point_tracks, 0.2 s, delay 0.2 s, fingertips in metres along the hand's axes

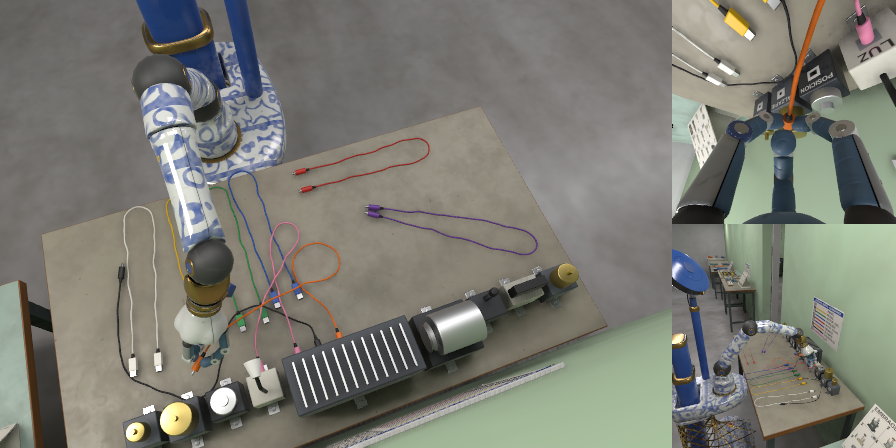R -267 258 909, -25 78 57, 61 59 -54, 13, tips 0 -7 146, 10 13 142, 17 -10 95. Base. Camera 1086, 2 -40 -92
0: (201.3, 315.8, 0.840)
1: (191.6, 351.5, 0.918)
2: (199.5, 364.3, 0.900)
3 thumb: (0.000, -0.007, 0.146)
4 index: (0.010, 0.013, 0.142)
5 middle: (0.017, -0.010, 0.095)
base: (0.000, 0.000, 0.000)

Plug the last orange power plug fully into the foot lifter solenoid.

0: (189.2, 317.2, 0.842)
1: (184.8, 357.1, 0.914)
2: (190.4, 364.1, 0.904)
3 thumb: (0.000, 0.005, 0.138)
4 index: (-0.003, -0.004, 0.132)
5 middle: (0.017, -0.011, 0.095)
